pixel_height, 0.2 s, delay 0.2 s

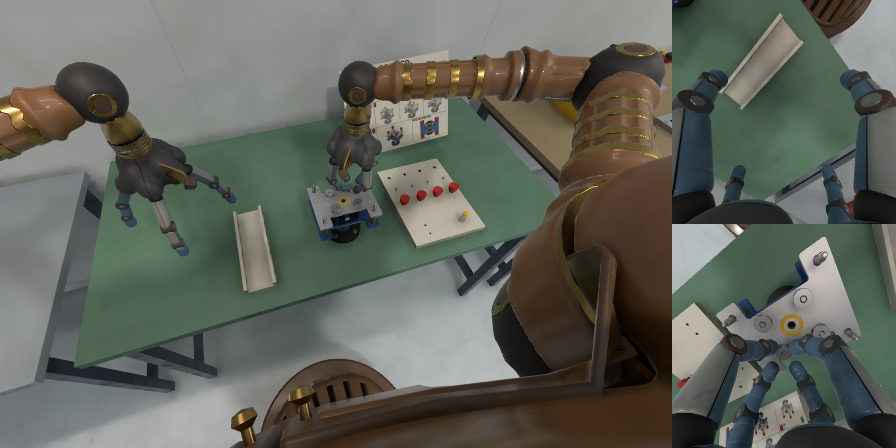R 44 593 533, -1 100 0, -51 0 86, 29, tips 0 -25 178, 24 -1 178, 0 24 178, -25 1 178. L -353 524 390, 0 100 0, 30 0 -95, 195, tips 0 110 179, 110 0 179, 0 -110 179, -109 0 179. Camera 769, 0 83 55, 100 0 0

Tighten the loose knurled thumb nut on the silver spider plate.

R350184165500498500501t500501500i501500500m500500500r500500500 L181208245t500499500i499500500m500501500r500500500
